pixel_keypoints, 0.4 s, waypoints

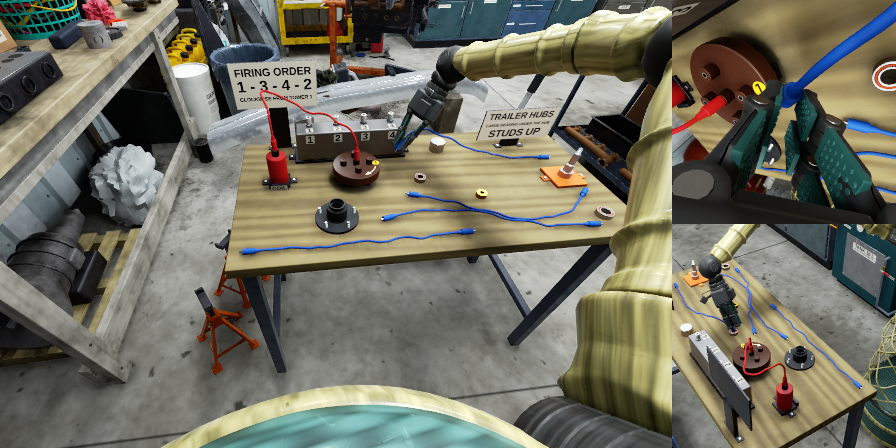R 194 -243 920, -47 71 53, 78 61 -13, 15. Base. Camera 619, 0 -69 -72

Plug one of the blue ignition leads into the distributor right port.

R585309442557363457563368467 B500500500
